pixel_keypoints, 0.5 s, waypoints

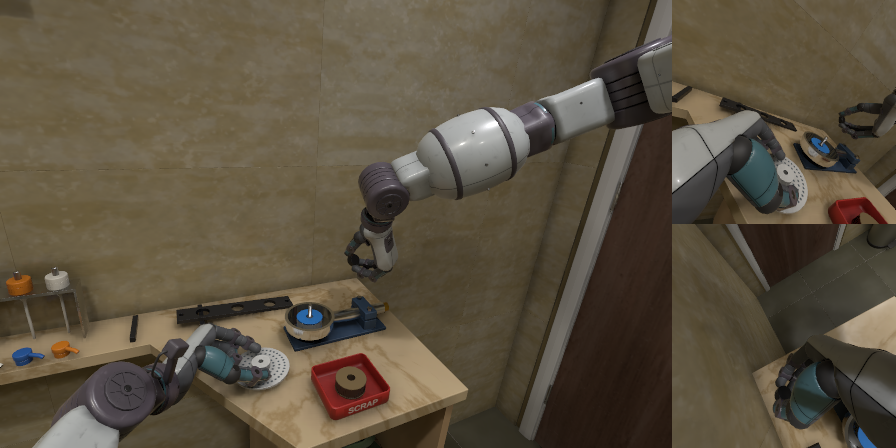R 48 85 849, -55 30 78, 59 80 11, 18, tips 22 39 153, 34 77 154, 9 78 154. L -145 245 625, 75 38 54, 42 37 -83, 29, tips 22 -24 153, 22 -91 155, 9 -54 93. Base. Camera 476, 6 -94 -33

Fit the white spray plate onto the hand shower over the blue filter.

R551532500516544501521555499t501513496i499493498m500492497 L358689508424723504419692511t498500500i500500500m500500500 B500500500
